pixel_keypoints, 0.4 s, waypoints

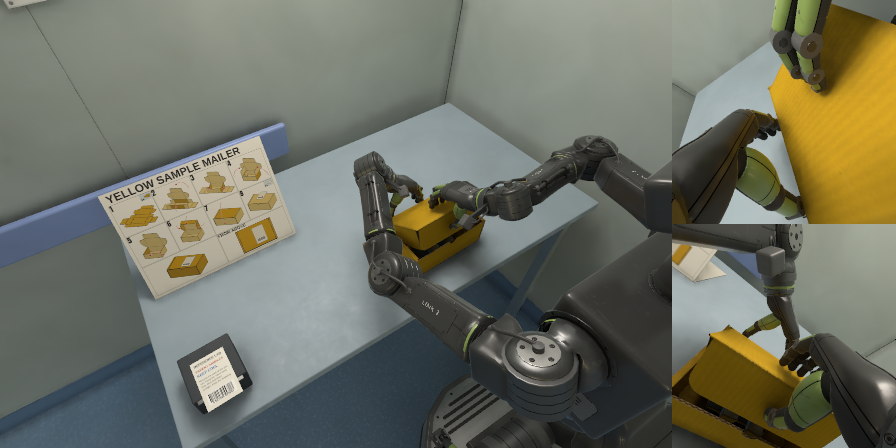R 275 -25 1021, -11 48 87, -54 -76 35, 59, tips 14 9 124, 21 82 125, 4 84 125, -12 81 121, -28 83 109. L 197 -39 1138, 11 72 69, -81 47 -36, 96, tips 15 9 123, 21 -104 124, 4 -106 126, -13 -107 122, -27 -103 103. Base. Camera 1687, -5 -66 -75

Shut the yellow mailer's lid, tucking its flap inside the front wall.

R623445501613498504598470499t501506500i500500500m500500500r500500500 L568428500553491501581466499t505498501i500509503m500500500r500500500l500499499
